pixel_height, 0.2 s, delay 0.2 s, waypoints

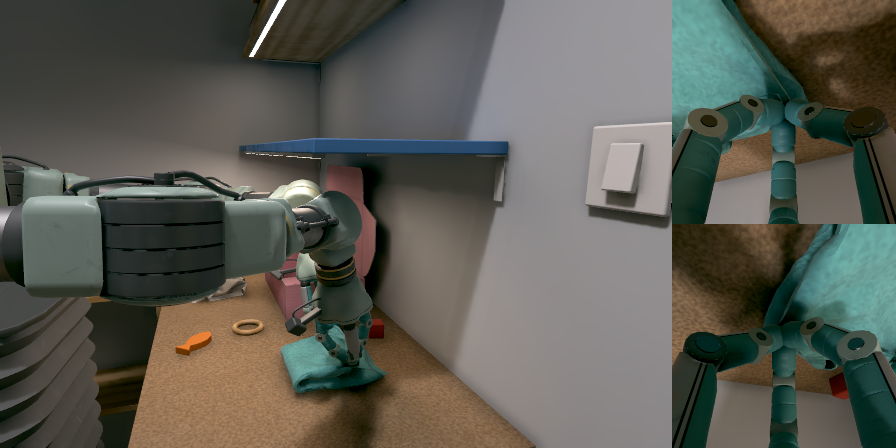R 26 328 637, 15 96 24, -24 -20 95, 0, tips 0 -7 144, 7 1 143, -8 4 144. L -7 329 771, 24 96 -14, -20 19 96, 1, tips 0 9 144, 7 -4 144, -7 -4 143. Base. Camera 385, 0 17 99, 100 -1 0

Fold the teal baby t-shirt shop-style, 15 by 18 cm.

R357361042495499512513t500516490i478491484m523487483 L337328042499501513511t500482489i478512483m521513483 B500500500
